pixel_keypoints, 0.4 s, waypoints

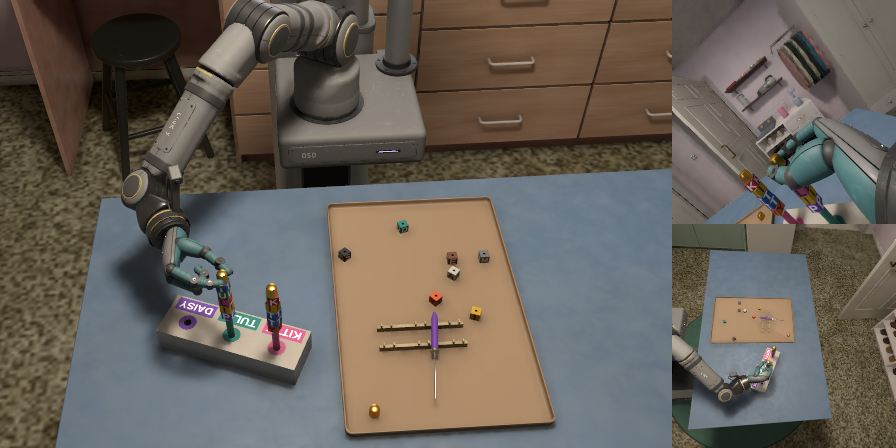R -161 74 1102, 92 32 -24, -39 66 -64, 3, tips 13 28 104, 13 51 105, 5 37 61. Base. Camera 1852, 0 -70 -71

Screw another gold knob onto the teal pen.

R359489538393571496381578505t501510497i502490497m500500496 B500500500
